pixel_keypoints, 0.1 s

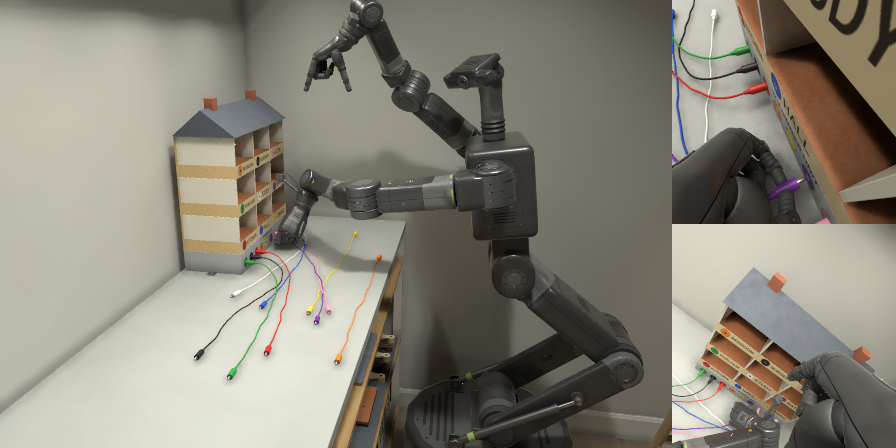R -24 -370 1543, 1 96 30, -98 -5 19, 72, tips 15 -12 123, 15 106 124, 6 44 74, -10 40 66, -21 39 60. L -180 58 1809, -37 67 64, 26 -59 77, 0, tips 19 -36 106, 19 -57 108, 7 -46 62, -10 -44 55, -23 -43 51. Base. Camera 602, -1 -95 -30

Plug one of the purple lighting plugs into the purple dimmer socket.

R490226500t500500500i500500500m500500500r500500500l500500500 L453487501t501488493i502511494m500500500r500500499l500500500 B500500500
